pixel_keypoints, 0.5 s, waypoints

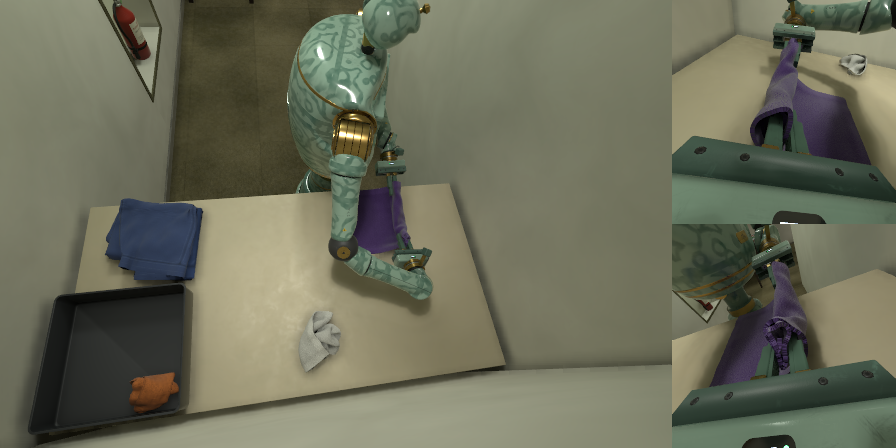R 240 49 1217, -16 -74 66, 98 -1 22, 13. L 221 -124 1295, 10 99 -12, -99 9 -10, 6. Base. Camera 1186, 10 -42 -90

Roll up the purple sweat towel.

R575559500561520503567517497 L552406500554451502557451498 B500500500
